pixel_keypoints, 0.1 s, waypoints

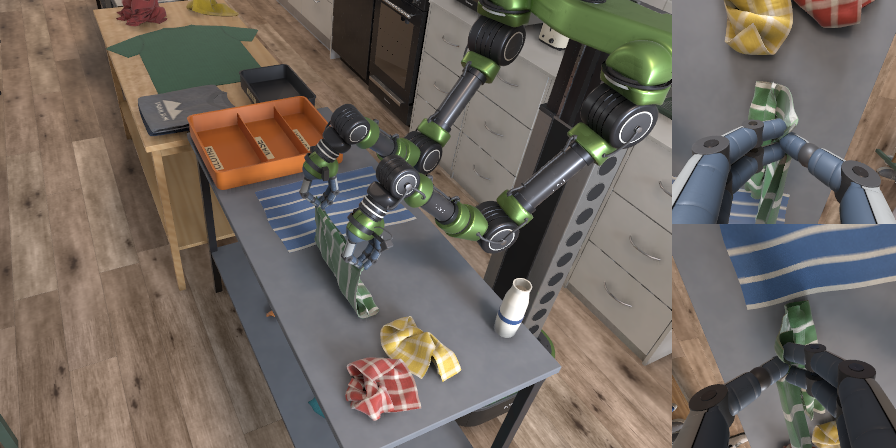R -45 -56 1429, -5 76 65, 94 -18 29, 0, tips 0 -5 142, 12 7 145, -12 7 145. L 58 90 1268, -5 75 66, -85 31 -42, 0, tips 0 5 141, 12 -7 144, -12 -5 144. Base. Camera 1083, 5 -75 -65

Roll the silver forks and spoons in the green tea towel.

R491409507486467507493465507t500517491i500485493m500485493 L537496508528556507535552507t500484491i500515493m500514493 B500500500
